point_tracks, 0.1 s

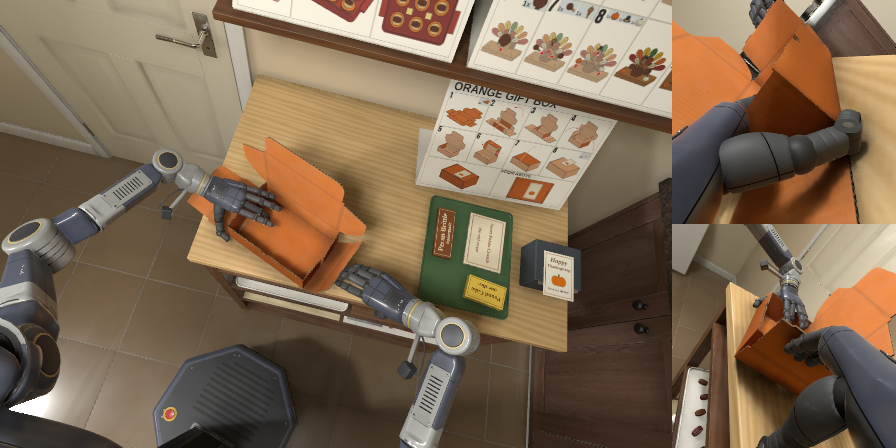R 53 164 869, -38 12 92, -72 -67 -21, 96, tips 15 -12 123, 21 106 124, 5 106 125, -12 107 122, -28 104 102. L -223 -21 1026, 44 38 81, -82 -21 54, 62, tips 94 -38 85, 24 -138 104, 4 -92 130, -17 -144 98, -41 -119 90. Base. Camera 1876, 9 -35 -93
0: (385.6, 300.0, 0.759)
1: (376.8, 312.7, 0.881)
2: (340.2, 280.1, 0.857)
3: (0.015, -0.012, 0.123)
4: (0.021, 0.106, 0.124)
5: (0.005, 0.106, 0.125)
6: (-0.012, 0.107, 0.122)
7: (-0.028, 0.104, 0.102)
10: (219.3, 195.2, 0.928)
11: (239.8, 212.1, 1.048)
12: (261.4, 218.4, 1.004)
13: (0.094, -0.038, 0.085)
14: (0.024, -0.138, 0.104)
15: (0.004, -0.092, 0.130)
16: (-0.017, -0.144, 0.098)
17: (-0.041, -0.119, 0.090)
base: (0.000, 0.000, 0.000)

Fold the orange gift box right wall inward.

0: (371.7, 286.8, 0.750)
1: (366.4, 302.8, 0.871)
2: (328.5, 269.5, 0.851)
5: (0.005, 0.107, 0.125)
10: (220.1, 198.0, 0.938)
11: (239.8, 213.8, 1.059)
12: (261.5, 220.5, 1.015)
13: (0.093, -0.034, 0.088)
14: (0.024, -0.137, 0.104)
15: (0.005, -0.085, 0.130)
17: (-0.042, -0.117, 0.091)
